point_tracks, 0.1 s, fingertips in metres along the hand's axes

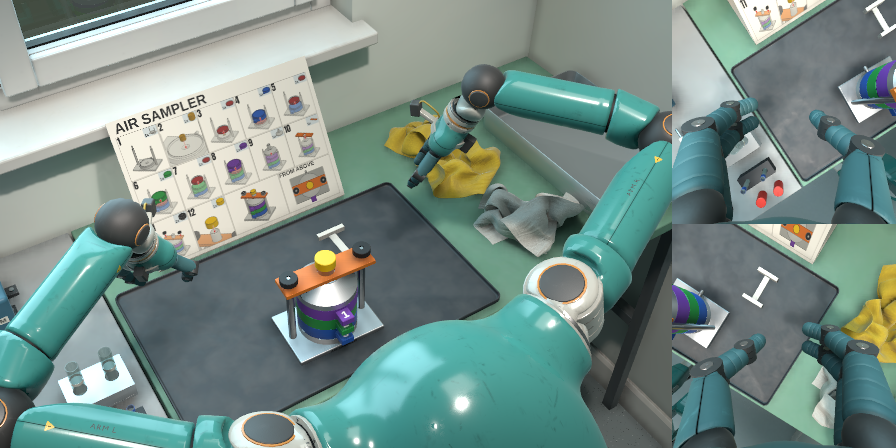R 152 -96 1564, -37 54 76, 42 -64 65, 40, tips 0 -29 145, 12 28 146, -12 28 147. L -278 81 1380, 5 34 94, 100 4 -7, 57, tips 0 38 146, 12 -36 147, -12 -36 147. Base. Camera 1222, -1 -72 -70
0: (449.4, 129.5, 1.473)
1: (412.6, 180.1, 1.545)
2: (424.2, 160.6, 1.584)
3 thumb: (0.000, -0.029, 0.145)
4 index: (0.012, 0.028, 0.146)
5 middle: (-0.012, 0.028, 0.147)
10: (142.9, 250.1, 1.267)
11: (185.7, 274.7, 1.377)
12: (138.8, 272.4, 1.382)
13 thumb: (0.000, 0.038, 0.146)
14 index: (0.012, -0.036, 0.147)
15 middle: (-0.012, -0.036, 0.147)
base: (0.000, 0.000, 0.000)

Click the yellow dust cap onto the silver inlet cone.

done
